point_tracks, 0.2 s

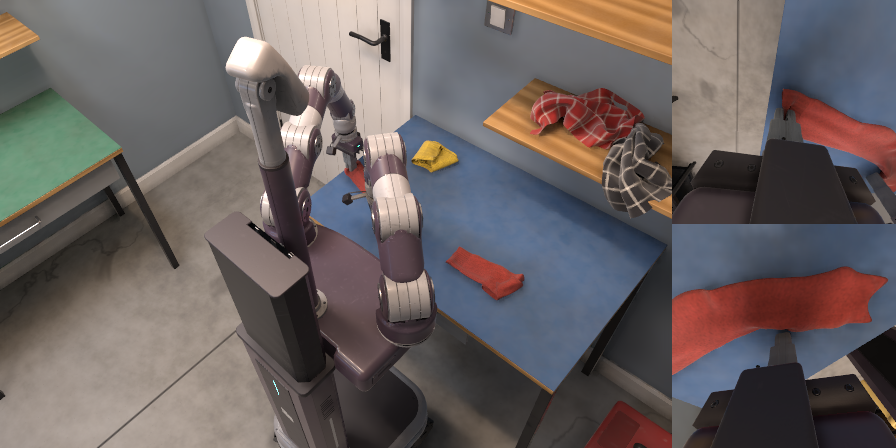R 130 10 1668, 9 65 76, 19 74 -65, 0. L 50 -191 1839, 13 67 73, 72 44 -54, 4. Base. Camera 2066, -9 -64 -76
0: (377.6, 198.8, 1.577)
1: (378.0, 223.8, 1.675)
2: (379.6, 228.7, 1.662)
10: (345.8, 136.0, 1.751)
11: (352.9, 166.1, 1.832)
12: (347.5, 163.3, 1.845)
base: (0.000, 0.000, 0.000)

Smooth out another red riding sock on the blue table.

0: (377.4, 199.2, 1.579)
1: (377.8, 224.1, 1.676)
2: (379.4, 229.1, 1.663)
10: (345.8, 135.8, 1.751)
11: (352.5, 165.6, 1.834)
12: (347.6, 163.0, 1.845)
